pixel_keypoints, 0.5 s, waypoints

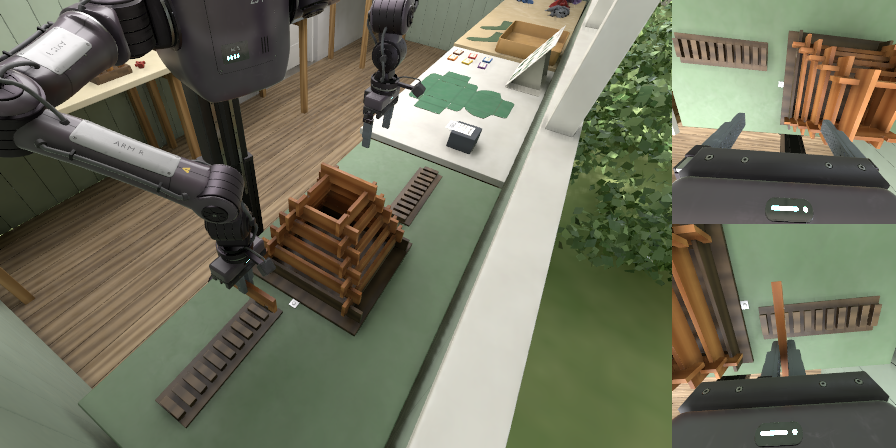R -203 137 761, -5 68 73, -54 60 -59, 9. L 111 -250 929, -6 69 73, -53 60 -60, 110. Base. Camera 850, 5 -68 -73

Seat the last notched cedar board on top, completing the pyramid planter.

R436467501443520498437528505 L550304536532380535553350532 B500500500
